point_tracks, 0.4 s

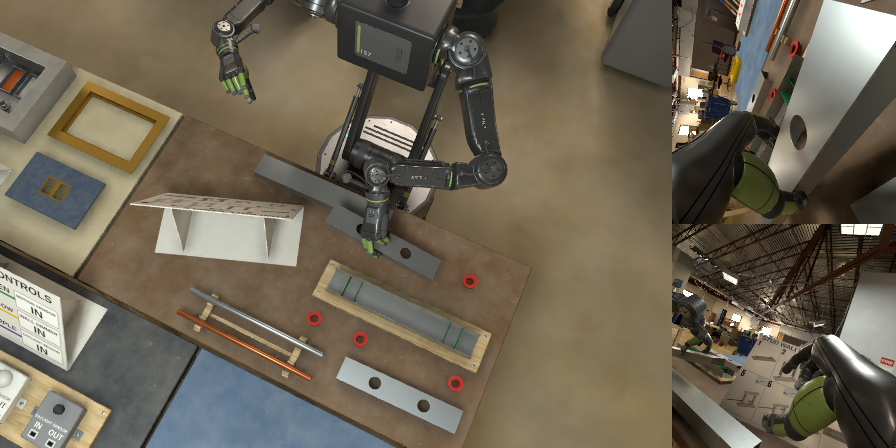R -246 -366 1771, 41 87 28, -2 32 -95, 35, tips 15 12 125, 15 81 126, 6 44 74, -10 40 66, -22 39 59. L 130 50 1723, 42 52 74, 45 -83 33, 58, tips 16 -9 124, 24 -83 125, 6 -82 125, -10 -42 56, -22 -42 51. Base. Camera 1710, 0 -37 -93
0: (230.9, 57.2, 1.738)
1: (251.1, 95.4, 1.798)
2: (248.2, 97.7, 1.745)
3: (0.015, 0.012, 0.125)
4: (0.015, 0.081, 0.126)
5: (0.006, 0.044, 0.074)
6: (-0.010, 0.040, 0.066)
7: (-0.022, 0.039, 0.059)
10: (364.6, 218.1, 1.634)
11: (386.9, 229.1, 1.736)
12: (375.1, 252.4, 1.710)
13: (0.016, -0.009, 0.124)
14: (0.024, -0.083, 0.125)
15: (0.006, -0.082, 0.125)
16: (-0.010, -0.042, 0.056)
17: (-0.022, -0.042, 0.051)
base: (0.000, 0.000, 0.000)

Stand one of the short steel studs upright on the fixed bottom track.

0: (230.9, 57.3, 1.738)
1: (251.1, 95.4, 1.798)
2: (248.3, 97.7, 1.745)
6: (-0.010, 0.040, 0.065)
7: (-0.021, 0.039, 0.059)
10: (365.5, 206.2, 1.582)
11: (375.7, 218.0, 1.697)
12: (365.5, 236.9, 1.675)
13: (0.016, -0.032, 0.121)
14: (0.023, -0.071, 0.124)
15: (0.006, -0.071, 0.123)
17: (-0.021, -0.041, 0.051)
